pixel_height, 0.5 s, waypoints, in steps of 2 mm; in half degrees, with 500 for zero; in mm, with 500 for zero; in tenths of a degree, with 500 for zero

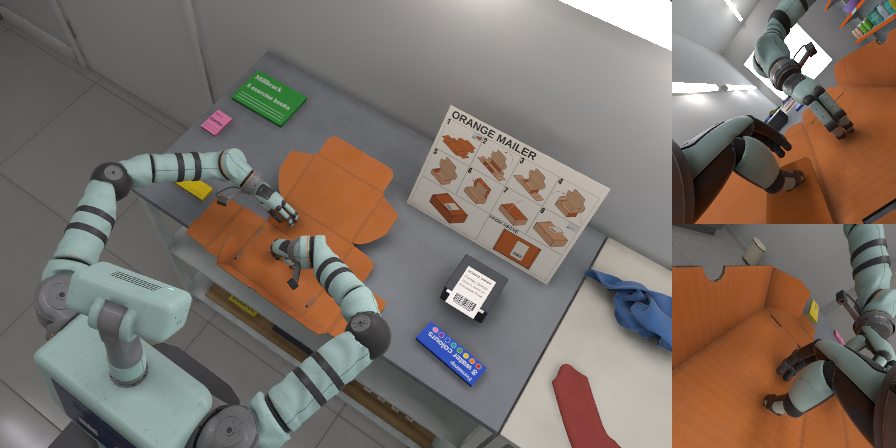R -112 1465 703, 3 100 5, -77 -1 64, 30, tips 13 18 104, 18 61 105, 4 61 105. L -112 1426 799, 41 88 -25, -75 48 45, 29, tips 13 -18 104, 18 -60 105, 3 -61 106. Base. Camera 2300, 1 87 48, 100 -1 0

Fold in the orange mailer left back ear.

R284262413499500500503t502499501i500502500m500500500 L284219437500500500499t501499500m500500500 B500500500
